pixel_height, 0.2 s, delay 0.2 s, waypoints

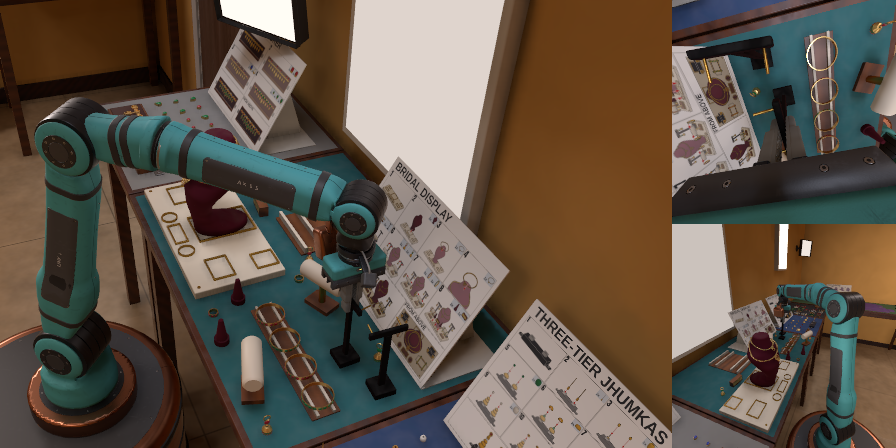R 86 966 1025, 0 100 0, -89 0 -46, 8. Camera 1125, 4 60 80, 100 -6 0

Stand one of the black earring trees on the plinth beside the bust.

R346270227500541499493
